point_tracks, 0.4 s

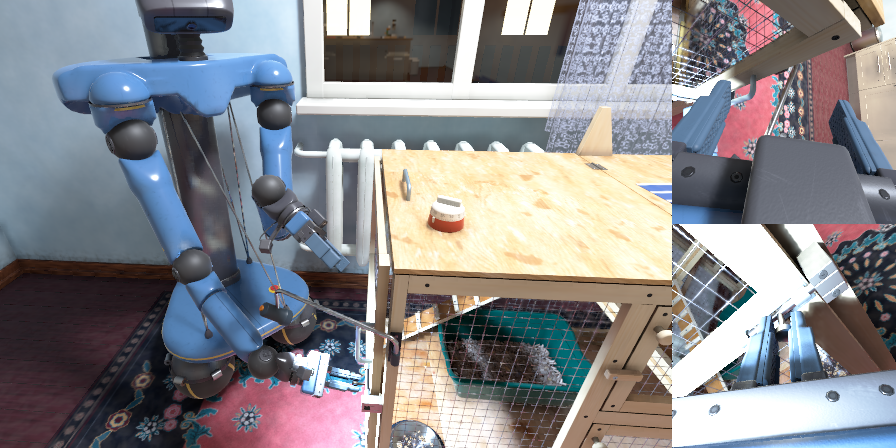R 44 385 886, 97 25 6, -18 84 -51, 15. L 3 79 760, 69 68 -26, -20 -17 -96, 94. Camera 1222, 0 -87 -48
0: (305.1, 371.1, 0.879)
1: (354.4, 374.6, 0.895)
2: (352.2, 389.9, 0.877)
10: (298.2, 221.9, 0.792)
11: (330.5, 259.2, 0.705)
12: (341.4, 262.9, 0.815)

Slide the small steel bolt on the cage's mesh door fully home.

0: (305.9, 376.7, 0.866)
1: (355.4, 384.3, 0.878)
2: (354.0, 393.2, 0.868)
10: (298.8, 222.2, 0.792)
11: (331.1, 259.5, 0.706)
12: (341.9, 263.2, 0.816)
